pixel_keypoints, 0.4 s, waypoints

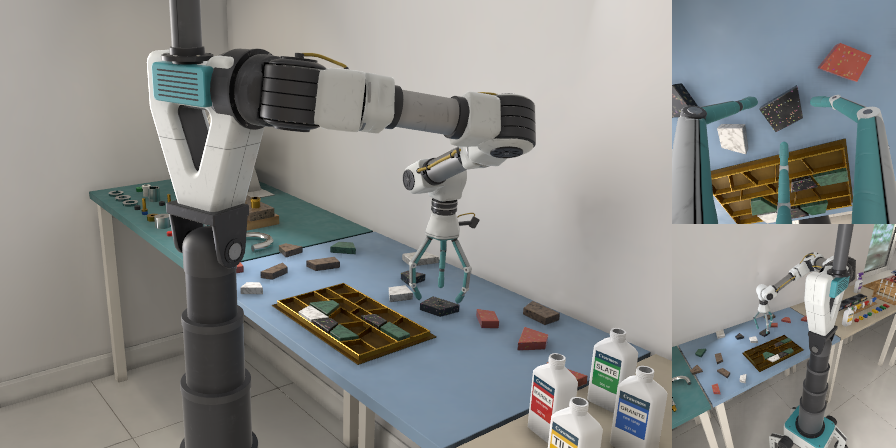R 248 164 1750, -1 95 31, -21 31 -93, 91, tips 0 -52 199, 45 26 199, -45 26 199. Base. Camera 752, 0 -95 -31

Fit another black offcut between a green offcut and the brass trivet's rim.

R604534501603591499600617503t500505500i495497500m504497500 B500500500
